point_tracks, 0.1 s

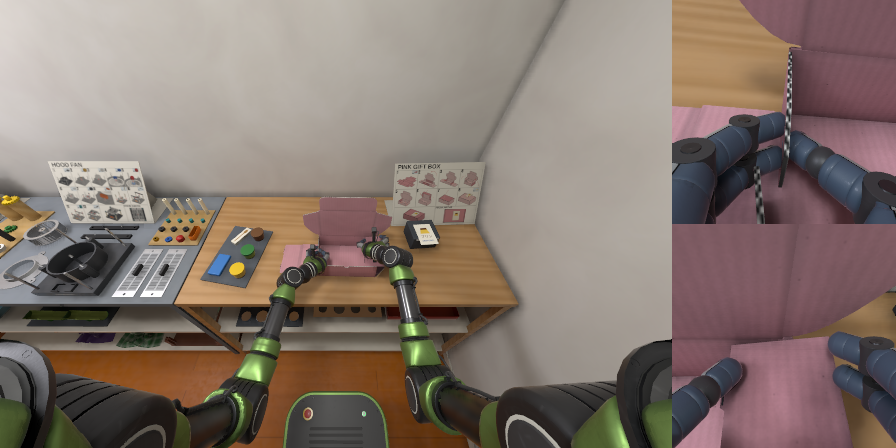R 155 69 946, 12 -22 97, 99 -9 -14, 56, tips 0 -36 145, 12 36 147, -12 38 146. L -77 115 961, 3 -34 94, 100 3 -3, 0, tips 0 8 144, 12 -6 147, -12 -6 145. Base. Head 0 48. Camera 839, 0 -67 -74
0: (372.9, 248.7, 0.830)
1: (362.7, 240.0, 0.951)
2: (380.7, 238.6, 0.940)
3: (0.000, -0.036, 0.145)
4: (0.012, 0.036, 0.147)
5: (-0.012, 0.038, 0.146)
10: (313.8, 264.2, 0.848)
11: (319.5, 249.9, 0.961)
12: (314.8, 249.8, 0.962)
13: (0.000, 0.008, 0.144)
14: (0.012, -0.006, 0.147)
15: (-0.012, -0.006, 0.145)
base: (0.000, 0.000, 0.000)
head: (0.001, 0.837)

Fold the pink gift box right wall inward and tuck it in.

0: (371.1, 250.8, 0.848)
1: (362.4, 243.2, 0.971)
2: (380.0, 241.3, 0.958)
3: (0.000, -0.037, 0.146)
5: (-0.012, 0.034, 0.146)
10: (313.9, 267.0, 0.855)
11: (319.7, 251.7, 0.966)
12: (315.1, 251.5, 0.967)
13: (0.000, -0.018, 0.128)
14: (0.012, 0.017, 0.134)
15: (-0.012, 0.016, 0.134)
head: (0.003, 0.838)
